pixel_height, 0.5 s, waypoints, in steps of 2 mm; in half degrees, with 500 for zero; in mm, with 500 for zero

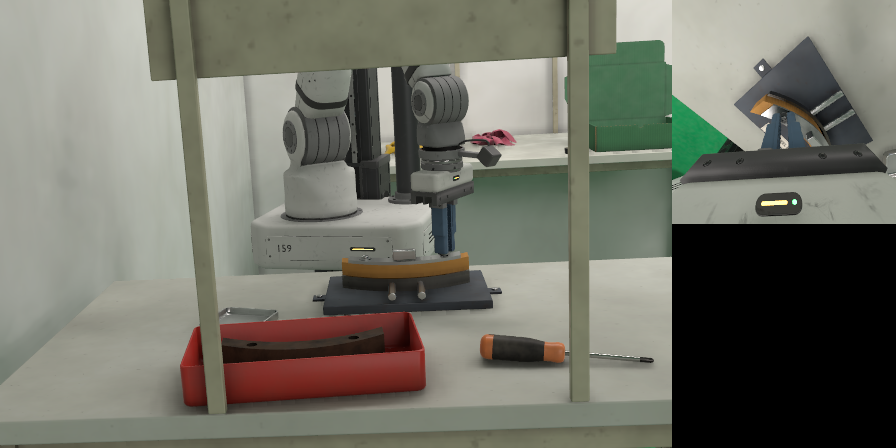R 150 328 1363, 0 100 1, -61 1 -79, 9. Camera 1255, -1 21 98, 100 6 0

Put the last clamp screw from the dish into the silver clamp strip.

R443244463500500500515
